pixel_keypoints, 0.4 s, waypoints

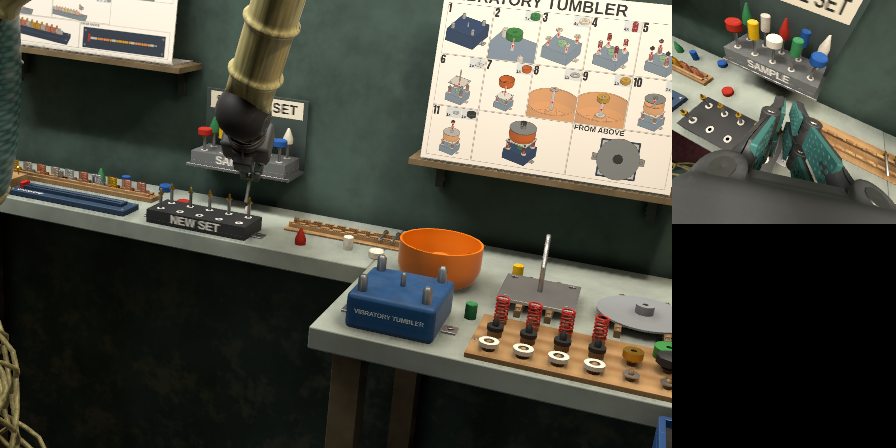R -151 -107 1603, -3 28 96, 98 18 -2, 9. Camera 520, 8 -95 -30

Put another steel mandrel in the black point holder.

R356420500356408501367410503
